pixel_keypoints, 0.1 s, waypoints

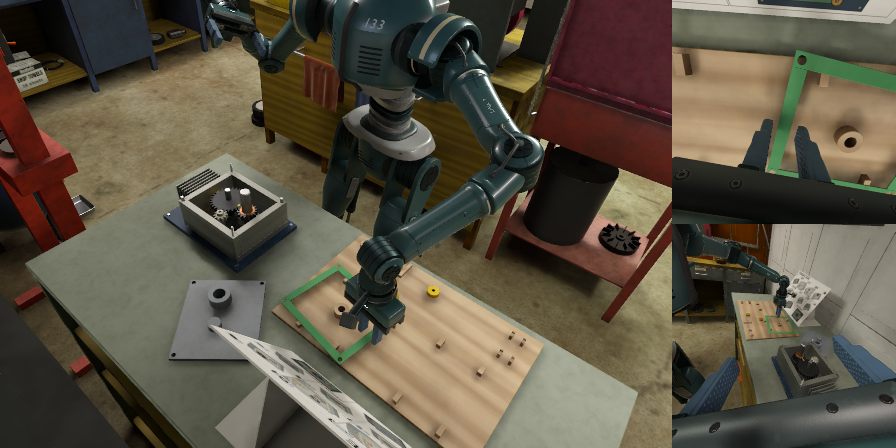R -236 -445 1122, 40 79 -45, -76 2 -65, 110. L 66 210 884, -3 73 68, -65 -53 54, 27. Base. Camera 800, 3 -73 -69

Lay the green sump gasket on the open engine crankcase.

R391190500 L537607508524651508540675508 B500500500
